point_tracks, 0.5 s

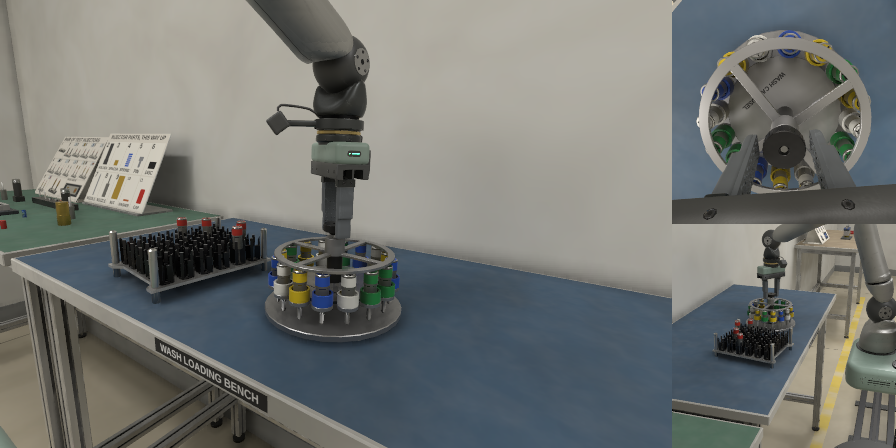R 0 3 520, -3 98 20, -36 -20 91, 45. Camera 243, 3 -98 -21
0: (337.5, 142.3, 0.495)
1: (343.2, 229.9, 0.490)
2: (327.2, 220.8, 0.549)

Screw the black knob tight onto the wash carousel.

0: (337.4, 142.3, 0.495)
1: (337.2, 226.5, 0.511)
2: (332.2, 223.7, 0.529)
